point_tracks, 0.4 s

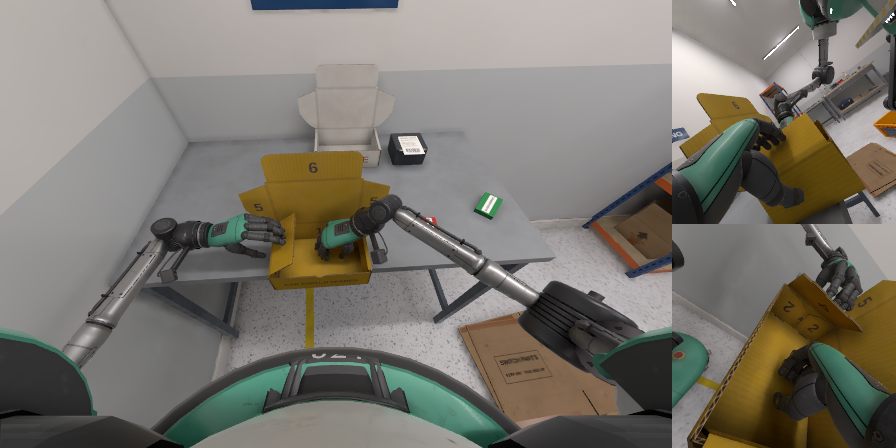R -2 89 623, -1 58 82, -100 -3 0, 26, tips 13 30 124, 21 71 125, 4 70 125, -12 70 122, -27 72 109. L -163 59 554, 73 37 57, -68 48 55, 76, tips 15 -2 124, 21 -92 126, 5 -93 125, -13 -92 122, -28 -93 108. Base. Head 0 52. Camera 1418, 0 -60 -80
0: (334.9, 231.5, 0.525)
1: (342.5, 255.4, 0.623)
2: (326.1, 254.9, 0.623)
3: (0.013, 0.030, 0.124)
4: (0.021, 0.071, 0.125)
5: (0.004, 0.070, 0.125)
6: (-0.012, 0.070, 0.122)
7: (-0.027, 0.072, 0.109)
10: (219.4, 229.6, 0.485)
11: (259.6, 254.7, 0.580)
12: (279.8, 238.2, 0.527)
13: (0.015, -0.002, 0.124)
14: (0.021, -0.092, 0.126)
15: (0.005, -0.093, 0.125)
16: (-0.013, -0.092, 0.122)
17: (-0.028, -0.093, 0.108)
base: (0.000, 0.000, 0.000)
head: (-0.001, 0.899)

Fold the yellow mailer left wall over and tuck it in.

0: (335.4, 234.9, 0.535)
1: (343.8, 258.1, 0.632)
2: (327.0, 257.7, 0.632)
3: (0.016, 0.027, 0.124)
4: (0.021, 0.069, 0.126)
10: (236.5, 227.7, 0.492)
11: (265.0, 254.0, 0.592)
12: (288.7, 243.0, 0.558)
13: (0.015, -0.008, 0.124)
14: (0.021, -0.086, 0.125)
15: (0.004, -0.086, 0.125)
16: (-0.013, -0.086, 0.122)
17: (-0.027, -0.088, 0.109)
head: (-0.002, 0.899)
